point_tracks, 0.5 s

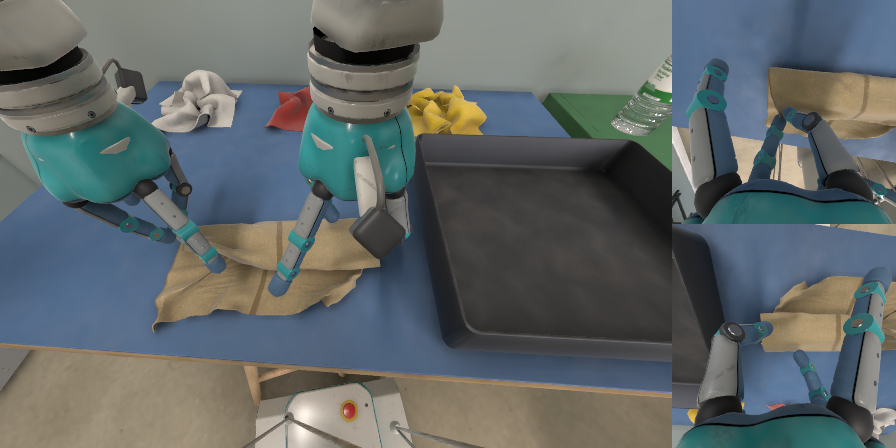R 16 2 255, 1 62 78, -74 -53 43, 37, tips 0 -25 123, 92 0 113, 0 25 123, -96 0 108. L -176 4 269, 0 62 79, 57 -64 51, 0, tips 0 7 125, 75 0 122, 0 -5 127, -75 0 122. Base. Head -9 52. Camera 278, 0 -62 -79
0: (358.3, 108.6, 0.161)
1: (373.3, 241.3, 0.243)
2: (329.8, 211.0, 0.267)
3: (0.000, -0.025, 0.123)
4: (0.092, 0.000, 0.113)
5: (0.000, 0.025, 0.123)
6: (-0.096, 0.000, 0.108)
10: (77.6, 120.0, 0.175)
11: (176.7, 220.5, 0.274)
12: (159.5, 232.9, 0.264)
13: (0.000, 0.007, 0.125)
14: (0.075, 0.000, 0.122)
15: (0.000, -0.005, 0.127)
16: (-0.075, 0.000, 0.122)
base: (0.000, 0.000, 0.000)
head: (-0.150, 0.902)

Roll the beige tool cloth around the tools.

0: (373.7, 78.3, 0.168)
1: (386.4, 212.9, 0.253)
2: (336.6, 194.1, 0.270)
4: (0.094, 0.000, 0.110)
5: (0.000, 0.024, 0.123)
6: (-0.096, 0.000, 0.109)
10: (83.6, 90.5, 0.178)
11: (179.6, 201.0, 0.276)
12: (162.1, 212.0, 0.267)
13: (0.000, -0.013, 0.113)
14: (0.075, 0.000, 0.121)
15: (0.000, 0.022, 0.109)
16: (-0.075, 0.000, 0.121)
